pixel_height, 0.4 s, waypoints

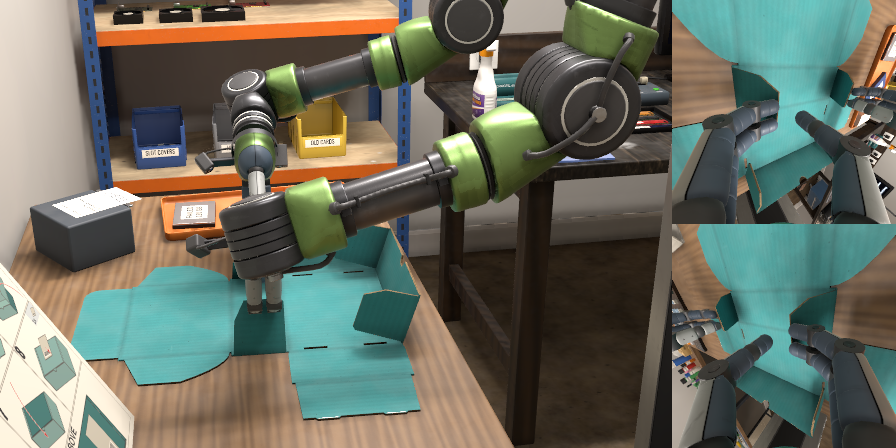R -115 518 1210, 6 84 -54, -9 55 83, 17, tips 0 -21 146, 12 13 145, -12 12 145. L -99 520 1053, -6 84 54, -9 -55 83, 18, tips 0 21 145, 12 -14 145, -12 -14 145. Base. Camera 596, -1 38 92, 100 2 0

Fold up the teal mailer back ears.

R260268040492500499510t500500500i500507502m500511503 L262306040508500501509t500500500i500490503m500493502
